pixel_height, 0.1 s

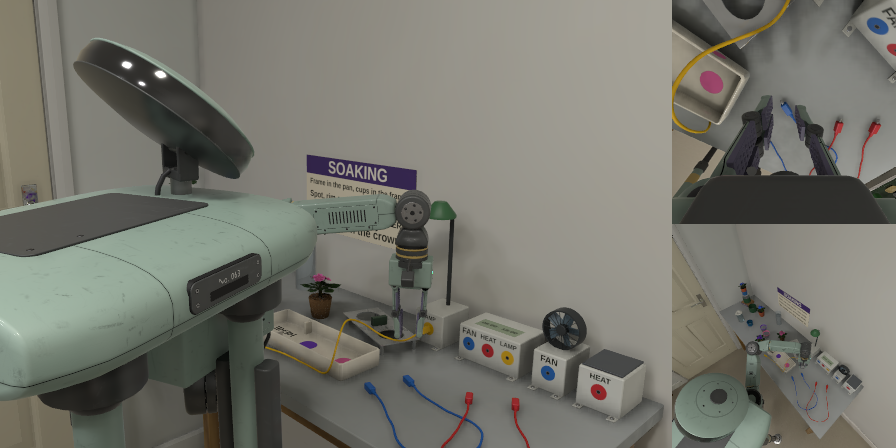R 152 495 1191, 0 100 1, 98 0 -21, 29. Base. Camera 603, 0 23 97, 100 0 0

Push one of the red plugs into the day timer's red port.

R429340098500501500500 B500500500
